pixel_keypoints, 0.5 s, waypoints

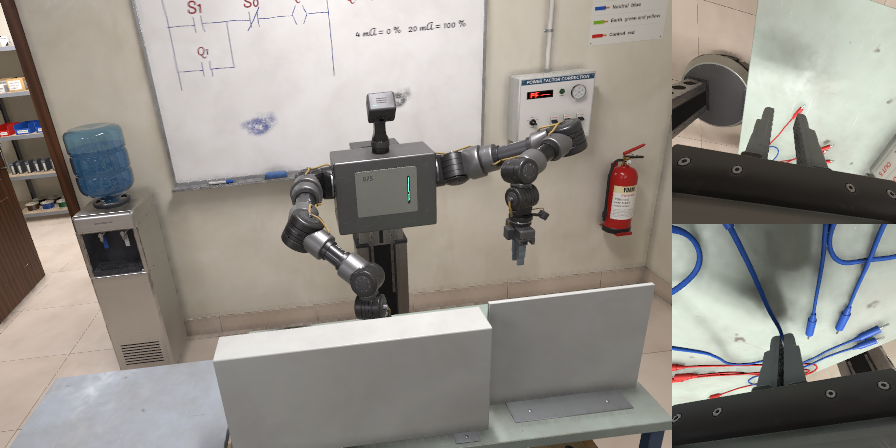R 159 357 1471, 31 64 70, -86 -13 50, 3. L 572 110 1536, 9 92 39, 9 38 -92, 24. Base. Camera 960, -9 -92 -39

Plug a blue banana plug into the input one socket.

R542620555553649554549647550 L682498500 B500500500
